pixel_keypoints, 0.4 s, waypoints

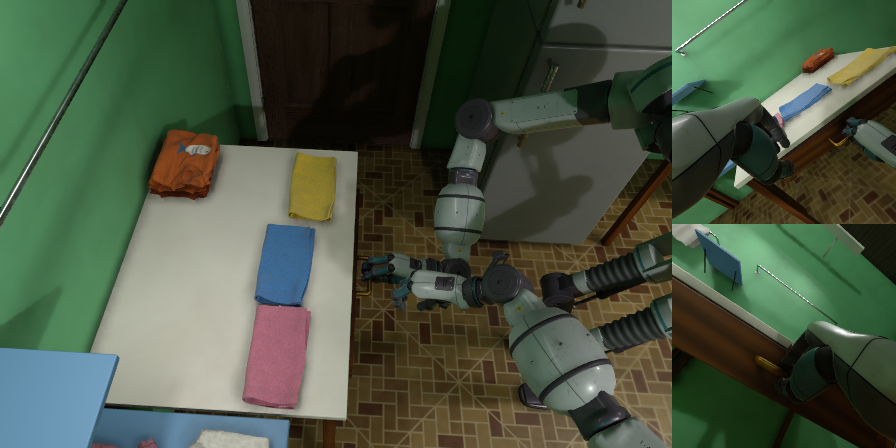R 93 152 1453, -86 25 44, -50 -53 -69, 0, tips 22 47 152, 31 65 153, 6 64 153. L 184 186 1183, -26 51 82, 94 33 10, 25, tips 21 -36 154, 29 -81 155, 6 -80 155. Base. Camera 1963, 1 -59 -81

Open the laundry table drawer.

R624568497586583497583579497t503523491i499486494m501494497 L597584500584619500567610500t500500500i500501500m500500500 B500500500
